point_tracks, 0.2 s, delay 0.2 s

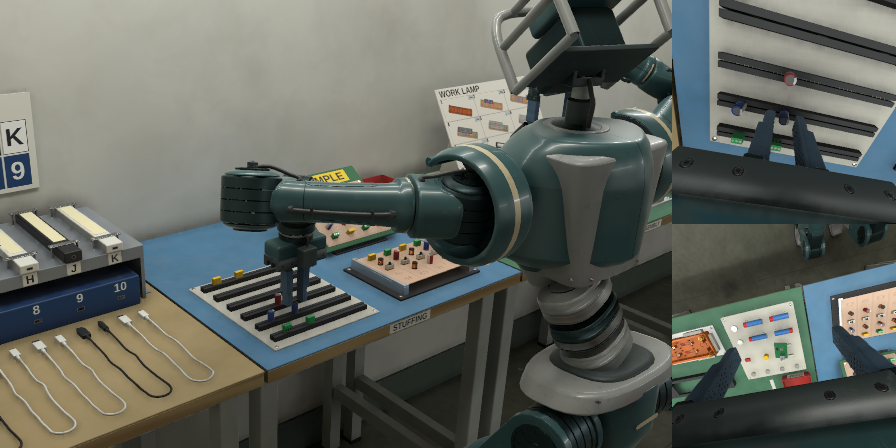R 453 -209 1726, -3 93 37, -77 21 -60, 110. L -78 136 1527, -4 93 37, 77 -21 61, 23. Base. Camera 732, 3 -93 -37
0: (555.7, 68.1, 1.682)
1: (566.5, 120.5, 1.765)
2: (529.0, 128.8, 1.686)
10: (294.9, 236.7, 1.483)
11: (302.6, 292.7, 1.540)
12: (284.4, 298.7, 1.514)
base: (0.000, 0.000, 0.000)

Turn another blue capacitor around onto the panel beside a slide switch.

10: (295.0, 241.8, 1.485)
11: (302.7, 297.5, 1.542)
12: (284.5, 303.5, 1.516)
